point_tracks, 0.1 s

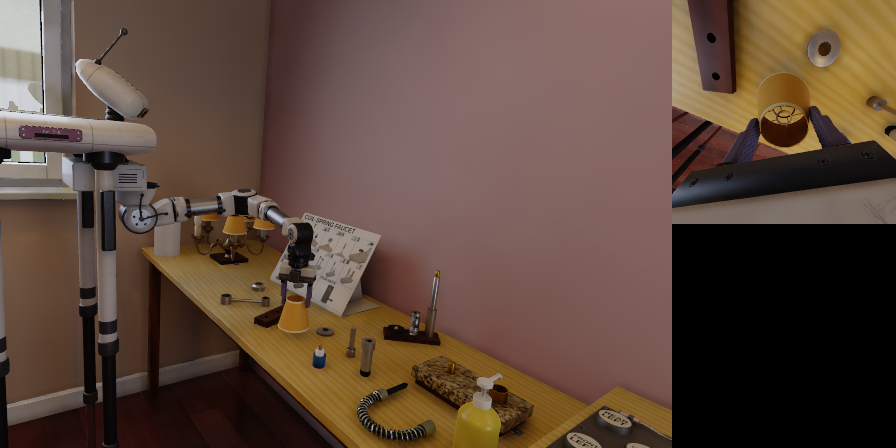R -127 247 1399, -8 98 18, 98 11 -15, 68. Base. Camera 637, 9 -98 -19
0: (297.4, 264.5, 1.377)
1: (281.4, 299.0, 1.405)
2: (308.3, 302.8, 1.392)
base: (0.000, 0.000, 0.000)

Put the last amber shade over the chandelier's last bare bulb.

0: (288.7, 253.7, 1.415)
1: (273.3, 287.6, 1.442)
2: (298.8, 291.0, 1.433)
